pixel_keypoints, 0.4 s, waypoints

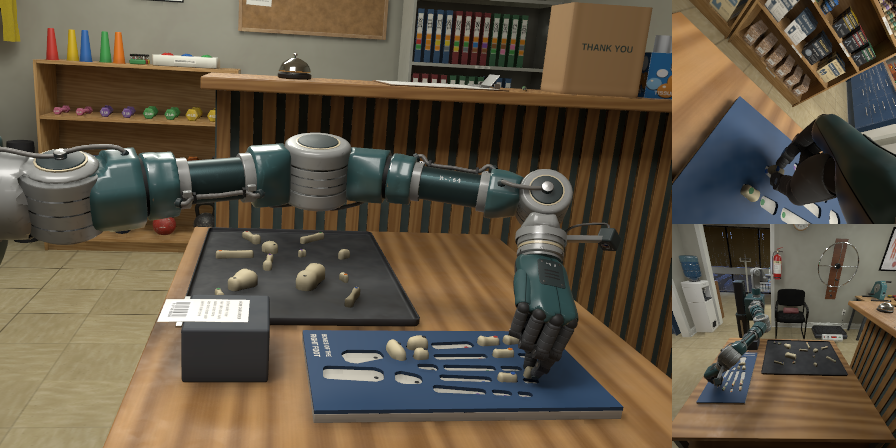R 257 183 829, -25 94 24, 6 26 -96, 0, tips 15 37 125, 16 58 125, 7 44 67, -9 41 60, -21 40 54. Base. Camera 413, 6 -97 -26

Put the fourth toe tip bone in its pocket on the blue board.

R727589502t501503500i501497499m500500500r500500500l500500500 B500500500
